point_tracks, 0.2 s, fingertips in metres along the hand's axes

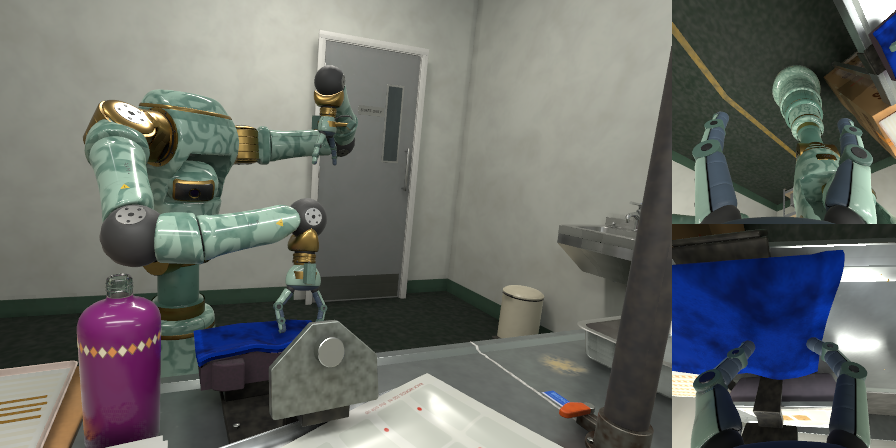R -56 162 618, -4 99 -12, 92 9 37, 41, tips 0 -29 97, 0 23 97. L -24 -143 883, -6 99 16, -44 12 -89, 83, tips 0 50 96, 0 -49 97. Camera 357, 6 -99 -16
0: (303.8, 249.7, 0.632)
1: (280.7, 325.7, 0.607)
2: (317.9, 325.3, 0.629)
3 thumb: (0.000, -0.029, 0.097)
4 index: (0.000, 0.023, 0.097)
10: (327.4, 105.2, 0.864)
11: (313.1, 159.4, 0.837)
12: (334.2, 160.6, 0.929)
13 thumb: (0.000, 0.050, 0.096)
14 index: (0.000, -0.049, 0.097)

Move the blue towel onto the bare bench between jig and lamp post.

0: (303.6, 252.8, 0.633)
1: (283.1, 328.8, 0.609)
2: (315.3, 328.4, 0.628)
3 thumb: (0.000, -0.026, 0.097)
4 index: (0.000, 0.019, 0.096)
10: (327.3, 105.2, 0.864)
11: (313.1, 159.4, 0.837)
12: (334.1, 160.6, 0.929)
